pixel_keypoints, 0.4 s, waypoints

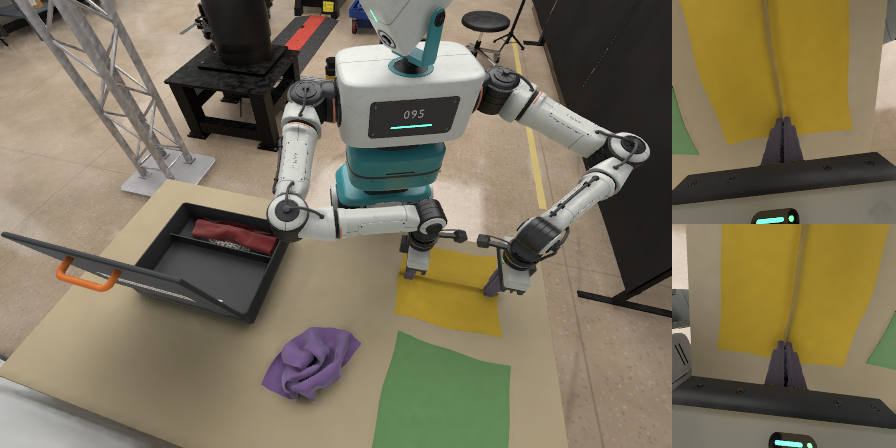R 209 142 853, 3 61 79, -24 77 -59, 2. L 417 182 817, 2 61 79, 24 -77 59, 2. Base. Camera 780, -2 -61 -79

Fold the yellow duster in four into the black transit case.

R580539494572570492571576498 L671565496652594494651601500 B500500500
